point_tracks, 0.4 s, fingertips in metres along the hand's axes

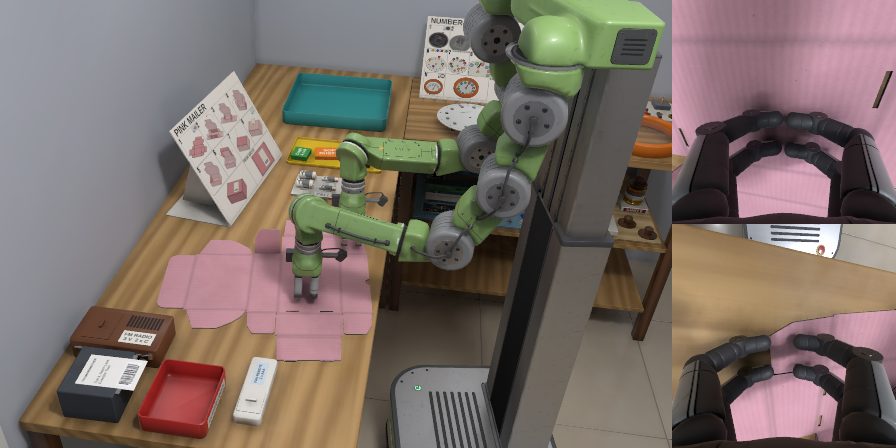R 38 48 1820, -3 91 42, 2 42 -91, 21, tips 18 -20 131, 18 17 131, -18 17 131, -18 -20 131. L -73 159 1656, -6 73 68, 1 69 -73, 1, tips 18 9 127, 18 -9 129, -18 -10 130, -18 9 128. Base. Camera 1070, 3 -82 -57
0: (351.4, 199.4, 1.769)
1: (349.1, 237.8, 1.838)
2: (349.7, 244.7, 1.801)
3 thumb: (0.018, -0.020, 0.131)
4 index: (0.018, 0.017, 0.131)
5 middle: (-0.018, 0.017, 0.131)
6 ring: (-0.018, -0.020, 0.131)
10: (306.4, 254.5, 1.574)
11: (304.6, 292.6, 1.648)
12: (304.8, 285.9, 1.664)
13 thumb: (0.018, 0.009, 0.127)
14 index: (0.018, -0.009, 0.129)
15 middle: (-0.018, -0.010, 0.130)
16 ring: (-0.018, 0.009, 0.128)
base: (0.000, 0.000, 0.000)

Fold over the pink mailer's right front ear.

0: (351.5, 193.8, 1.752)
1: (349.7, 234.9, 1.811)
2: (350.1, 239.3, 1.785)
3 thumb: (0.018, -0.016, 0.131)
6 ring: (-0.018, -0.016, 0.131)
10: (306.9, 260.7, 1.583)
11: (305.9, 298.0, 1.658)
12: (306.2, 290.1, 1.676)
13 thumb: (0.018, 0.011, 0.131)
14 index: (0.018, -0.010, 0.130)
15 middle: (-0.018, -0.010, 0.131)
16 ring: (-0.018, 0.009, 0.130)
